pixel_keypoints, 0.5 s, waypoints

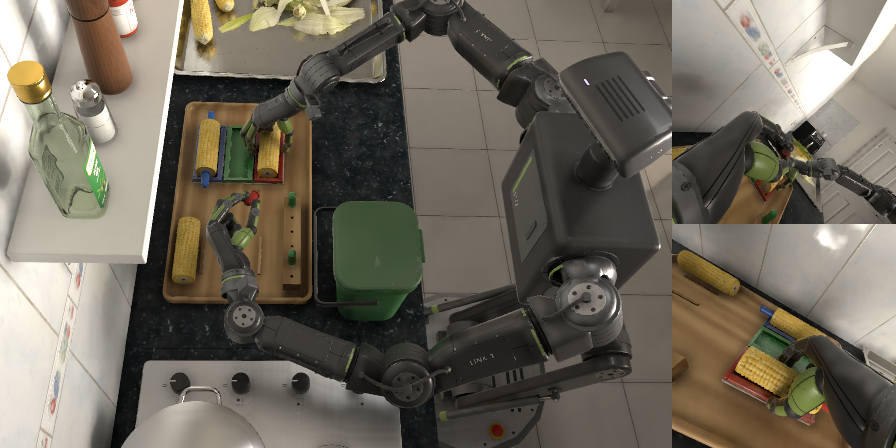R -154 -174 1480, -10 68 73, -99 -2 -12, 56, tips 15 11 124, 24 82 125, 6 82 125, -10 41 64, -22 40 57. L -161 -40 1189, 44 -78 46, 87 49 -1, 8, tips 15 -35 124, 23 -56 125, 6 -60 125, -10 -43 56, -22 -42 51. Base. Camera 1227, 7 -51 -86

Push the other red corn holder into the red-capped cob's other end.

R435322501446388499420385501t501515499i499493500m500494500r500499500l500500501 L378543500417470500407462500t499482493i499506498m499512494r500501500l500500500 B500500500
